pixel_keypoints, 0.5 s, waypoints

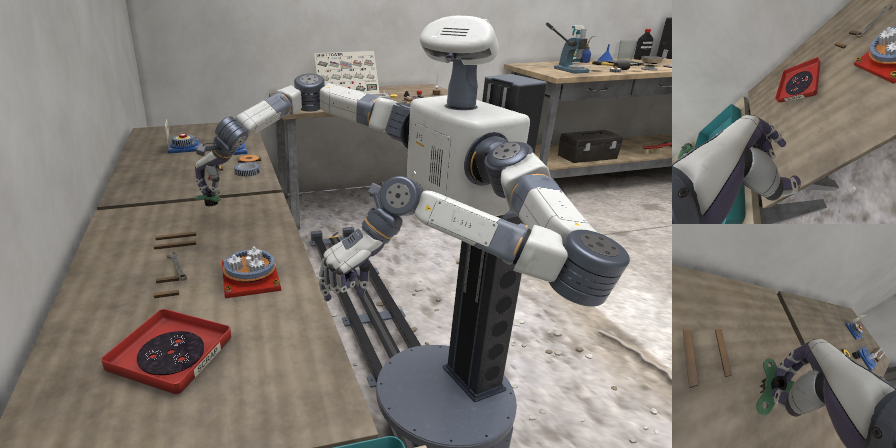R -388 -102 1553, 1 90 43, -83 -24 51, 16, tips 15 31 124, 23 62 126, 6 62 125, -10 43 56, -22 42 51. L 16 132 974, 1 90 44, 97 -11 21, 32, tips 15 -14 124, 15 -79 126, 6 -43 74, -9 -40 66, -21 -39 60. Base. Camera 705, -1 -90 -44

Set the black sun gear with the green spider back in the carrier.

R379409440387468444382466439t502526490i498486495m500489495r500500500l500500500 L507518500522597500493603499t500501500i500500500m500500500r500500500l500500500
